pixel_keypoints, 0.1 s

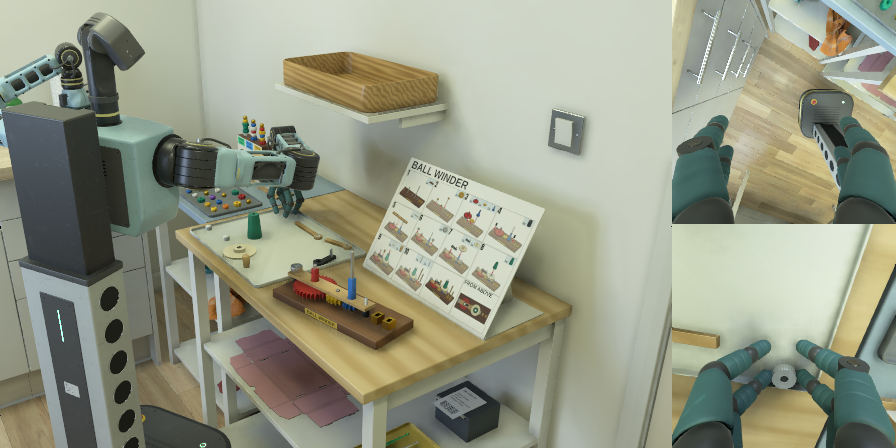R -149 -42 2106, 0 92 40, -70 -28 66, 25, tips 19 -21 131, 19 20 131, -19 21 131, -19 -21 131. L -733 -258 2036, 0 92 40, 89 19 -43, 112, tips 19 66 131, 19 -66 131, -19 -66 131, -19 66 131. Base. Camera 1620, 0 -92 -40

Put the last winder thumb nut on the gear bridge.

R448420500453479501445475499t500504500i500495500m500500501r500501500 L239303500
